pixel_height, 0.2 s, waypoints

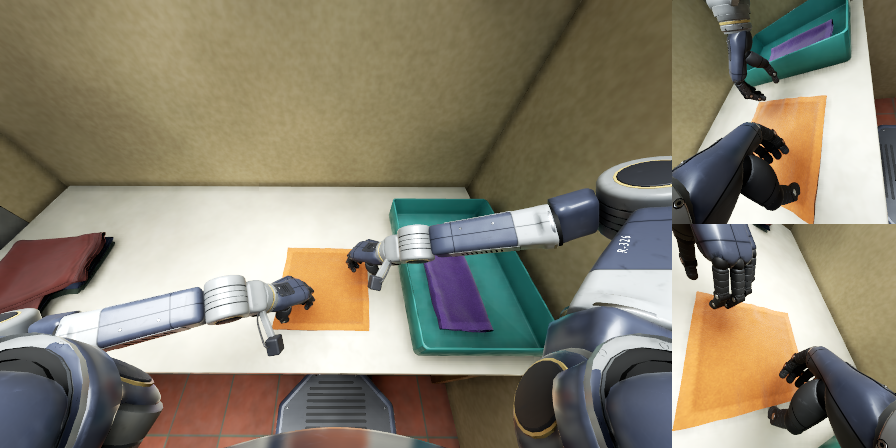R 78 598 292, 8 99 -7, -77 11 63, 44, tips 15 18 124, 21 76 125, 4 76 126, -12 76 122, -28 78 109. L -102 596 184, -7 100 -6, -77 -10 -63, 44, tips 15 -18 124, 21 -76 125, 4 -76 126, -13 -76 122, -27 -78 109. Base. Head 0 52. Camera 694, 0 79 62, 100 0 0

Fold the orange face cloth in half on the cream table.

R362266096501489503500t500500500i500499500m500500500r500500500l500500500 L302310098501511498501t500500500m500500500r500500500l500500500 B500500500 E499500
